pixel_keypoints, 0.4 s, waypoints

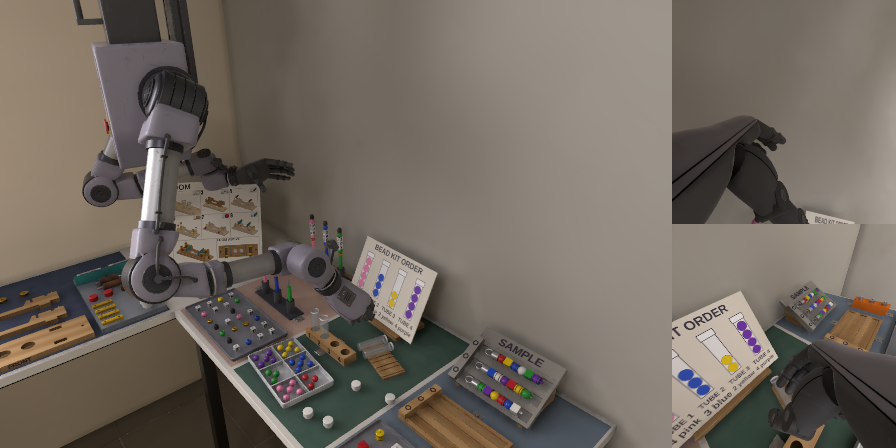R 49 207 1175, 5 46 89, 87 42 -27, 28, tips 15 26 124, 22 69 125, 5 68 125, -11 40 66, -27 38 60. L -181 -142 1455, 76 43 -49, -64 62 -45, 96, tips 15 12 123, 26 -105 124, 5 -106 125, -16 -106 121, -40 -102 103. Base. Camera 1560, -3 -91 -41

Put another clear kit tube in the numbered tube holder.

R534589520527627503539641495t500500500i500499500m500499500r500500500l500500500 L414409500t500500500r500500500 B500500500
